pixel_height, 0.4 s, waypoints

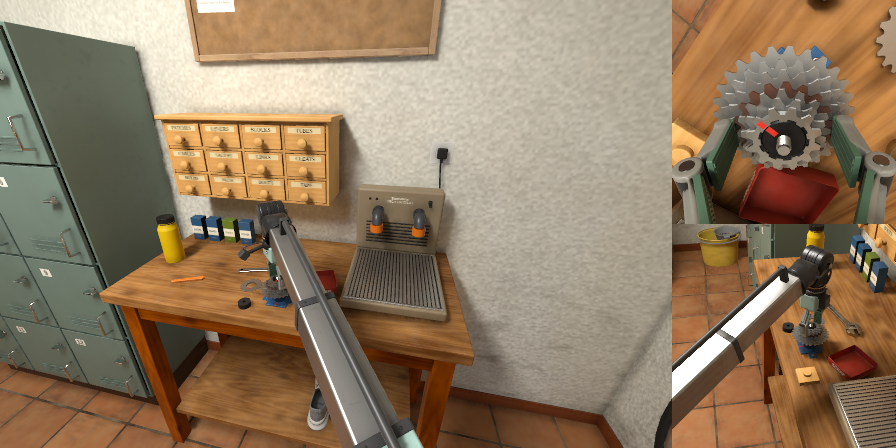R -185 526 746, 0 100 0, -54 0 84, 71. Base. Camera 606, 0 41 91, 100 0 0

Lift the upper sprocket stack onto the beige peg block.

R277277087500500500485 B500500500
